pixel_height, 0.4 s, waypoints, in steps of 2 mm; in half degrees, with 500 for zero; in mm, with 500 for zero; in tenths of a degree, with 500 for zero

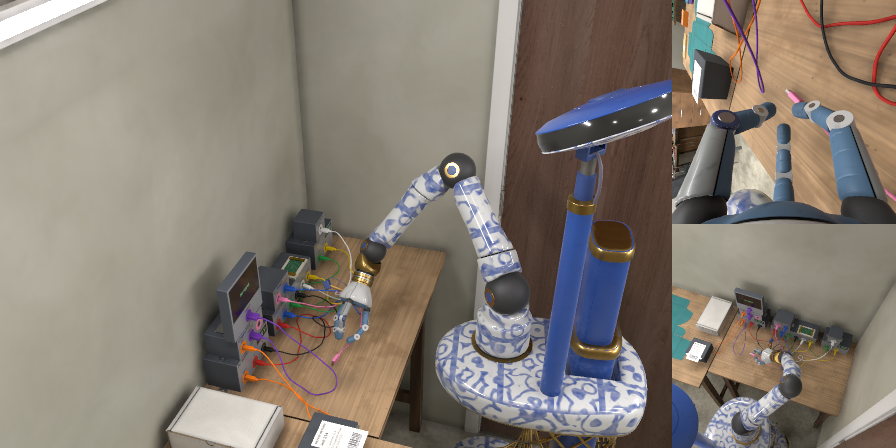R -36 1283 1441, -36 66 -66, 31 75 58, 22, tips 0 -19 147, 16 10 147, -17 9 147. Base. Camera 2189, -2 54 84, 100 4 0

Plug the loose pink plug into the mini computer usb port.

R342336451500500500499t500500500i500500500m500500500 B500500500
